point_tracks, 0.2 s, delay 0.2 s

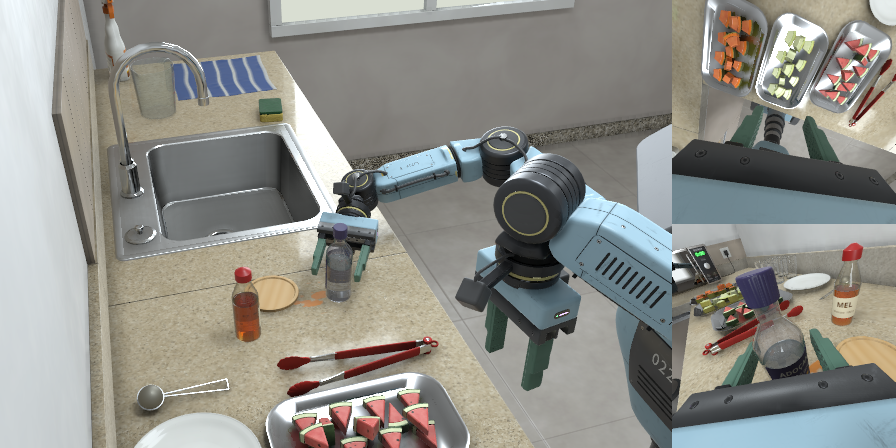R 1 86 1341, -23 73 -64, -97 -15 18, 70. L 197 150 807, 1 84 54, -43 -48 76, 56. Camera 1841, 0 -83 -55
0: (349.6, 222.3, 1.418)
1: (359.4, 273.5, 1.333)
2: (312.2, 265.9, 1.349)
10: (526.5, 271.1, 0.742)
11: (491.8, 337.3, 0.836)
12: (533.9, 380.0, 0.778)

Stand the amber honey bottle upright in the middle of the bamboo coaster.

0: (351.6, 211.4, 1.424)
1: (364.1, 262.0, 1.337)
2: (311.5, 254.0, 1.357)
